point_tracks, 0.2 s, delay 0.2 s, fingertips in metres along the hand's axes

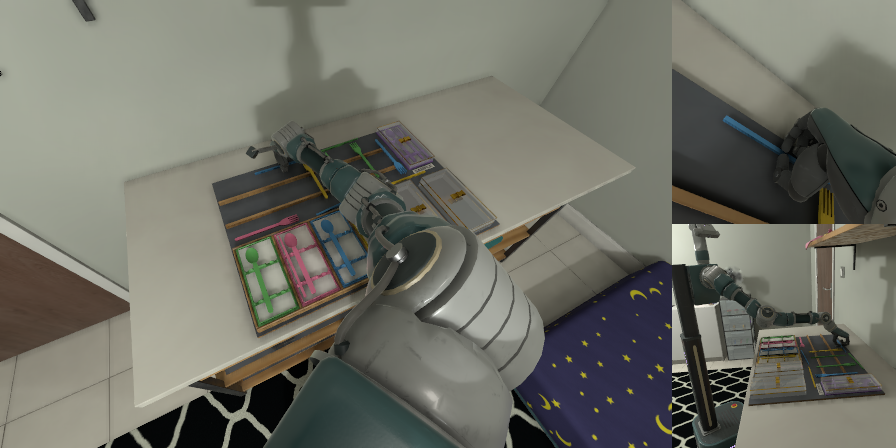R -182 -194 931, -2 54 84, -41 -78 48, 0, tips 18 36 106, 19 54 108, 7 43 74, -10 40 66, -21 39 59. Base. Head -56 55. Camera 657, 0 -57 -82
0: (275.6, 137.6, 0.830)
1: (282.3, 167.9, 0.926)
2: (280.4, 163.9, 0.936)
3 thumb: (0.018, 0.036, 0.106)
4 index: (0.019, 0.054, 0.108)
5 middle: (0.007, 0.043, 0.074)
6 ring: (-0.010, 0.040, 0.066)
7 little: (-0.021, 0.039, 0.059)
base: (0.000, 0.000, 0.000)
head: (-0.972, 0.960)

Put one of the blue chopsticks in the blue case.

0: (275.4, 136.4, 0.826)
1: (282.2, 166.9, 0.922)
2: (280.4, 162.9, 0.932)
3 thumb: (0.018, 0.039, 0.104)
4 index: (0.019, 0.051, 0.106)
5 middle: (0.007, 0.044, 0.069)
6 ring: (-0.010, 0.040, 0.061)
7 little: (-0.020, 0.039, 0.055)
head: (-0.970, 0.960)
